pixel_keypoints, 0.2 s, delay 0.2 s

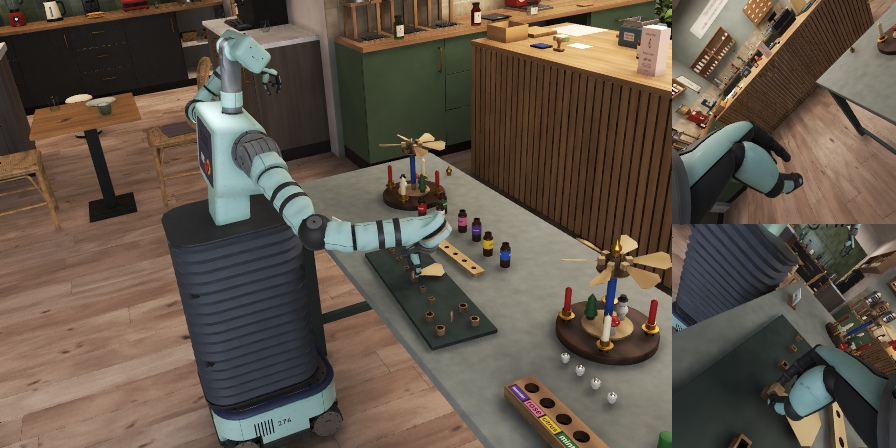R 214 131 1665, 9 89 45, -28 -41 87, 5, tips 13 27 103, 13 53 104, 5 36 61. L -249 -527 2443, 10 89 45, -89 28 -36, 10, tips 13 -23 104, 13 -56 105, 5 -36 63. Base. Camera 928, -10 -89 -45

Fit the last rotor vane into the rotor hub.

R576513500580576498575567502t500500501i500499501m500500502 L433256500435303501439300499t500500500i500500500m500500500 B500500500
